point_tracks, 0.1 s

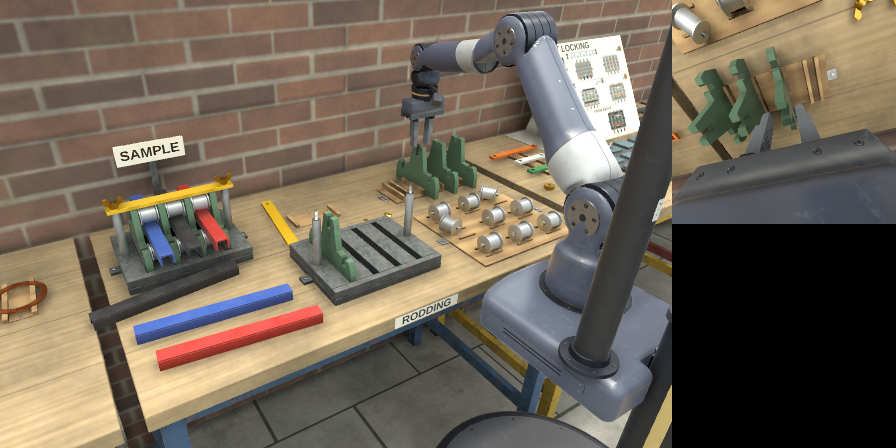R 232 -229 1393, 0 87 49, -87 25 -44, 34. Base. Camera 633, 0 -87 -50
0: (422.8, 96.6, 1.334)
1: (426.9, 138.1, 1.405)
2: (411.3, 141.6, 1.381)
base: (0.000, 0.000, 0.000)

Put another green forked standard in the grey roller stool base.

0: (422.1, 103.4, 1.342)
1: (426.2, 144.1, 1.413)
2: (410.8, 147.8, 1.390)
